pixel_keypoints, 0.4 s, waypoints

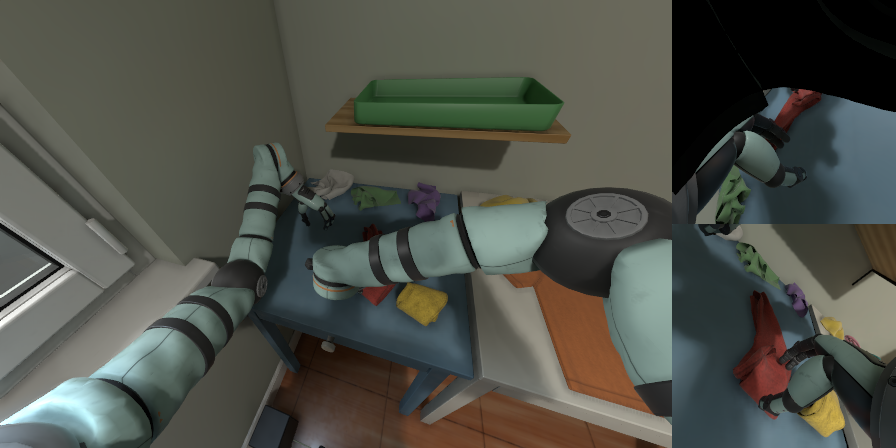R 79 136 539, 12 69 71, 68 -58 45, 51, tips 13 8 105, 18 71 105, 3 71 105. L -53 1 617, 8 73 68, -95 -14 26, 40, tips 13 -13 104, 18 -65 105, 4 -66 105. Base. Head 17 29. Camera 1259, -8 -73 -68

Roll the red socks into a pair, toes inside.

R526558524520611532539576525t500500500i500499500m500501500 L473445500471497498489501502t500500500i500501500m500500500
